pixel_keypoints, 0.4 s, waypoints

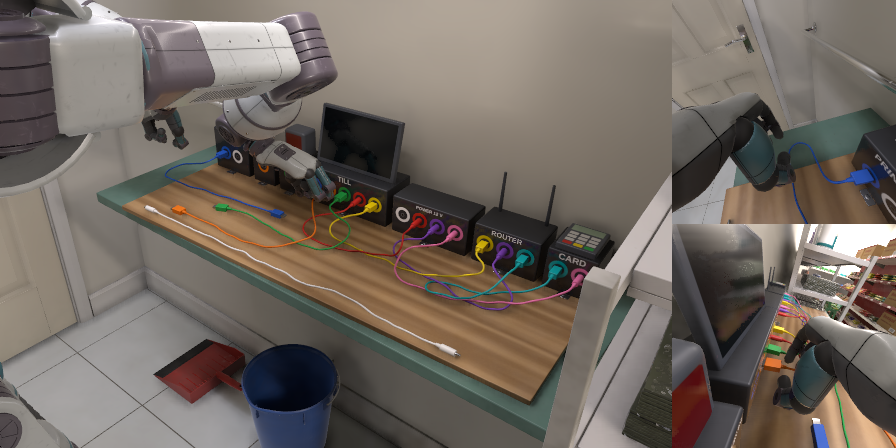R -41 -57 1433, 39 75 54, 67 17 -72, 13, tips 24 35 134, 26 82 135, 9 54 93. L -423 -202 1567, 14 70 70, 84 28 -45, 15, tips 24 -33 133, 26 -83 135, 9 -54 93. Base. Camera 730, 0 -86 -51

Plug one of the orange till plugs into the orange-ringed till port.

R459400500477460499484463502t500504500i500493500m500500500 L318324500341384499329378501t500499500i500501500m500500500 B500500500
